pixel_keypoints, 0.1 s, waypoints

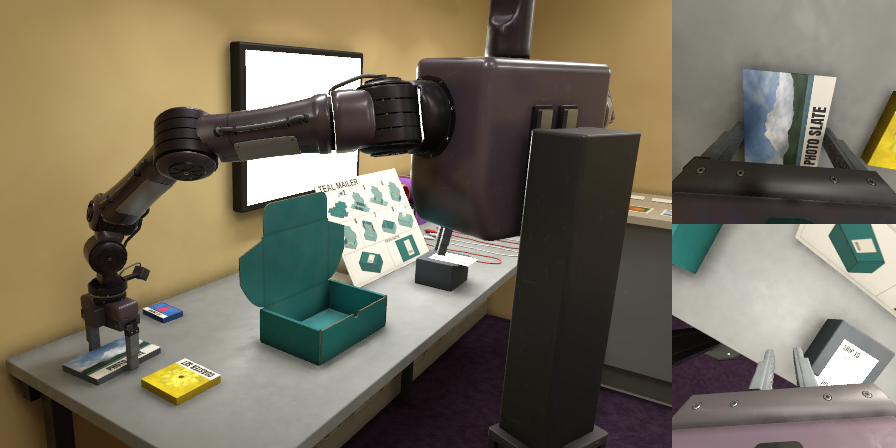R 266 62 1439, -20 94 27, -4 -29 96, 24. L -434 256 1102, -3 97 25, 86 15 -48, 99. Base. Camera 1474, 3 -97 -25

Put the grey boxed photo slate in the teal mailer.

R615468500 L275575487299672490259651486 B500500500
